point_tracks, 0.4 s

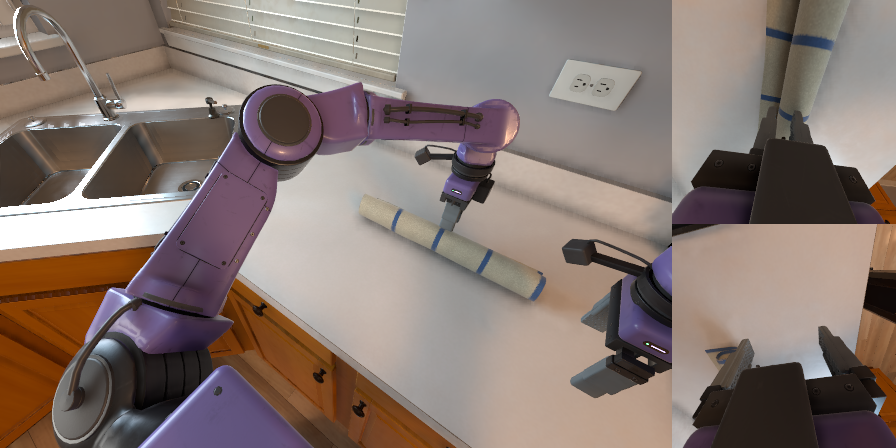R 344 170 392, 0 70 71, -60 57 -56, 94. L 242 -9 618, 1 70 71, -61 57 -56, 23. Base. Camera 508, 0 -70 -71
0: (663.4, 304.7, 0.307)
1: (596.1, 317.9, 0.424)
2: (587.1, 387.5, 0.360)
10: (467.6, 171.9, 0.533)
11: (445.6, 224.5, 0.607)
12: (453.4, 213.1, 0.630)
base: (0.000, 0.000, 0.000)

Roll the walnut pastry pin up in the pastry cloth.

0: (663.5, 304.9, 0.306)
1: (596.1, 318.0, 0.423)
2: (586.9, 387.9, 0.359)
10: (454.6, 189.1, 0.494)
11: (434.6, 240.3, 0.575)
12: (443.7, 226.6, 0.596)
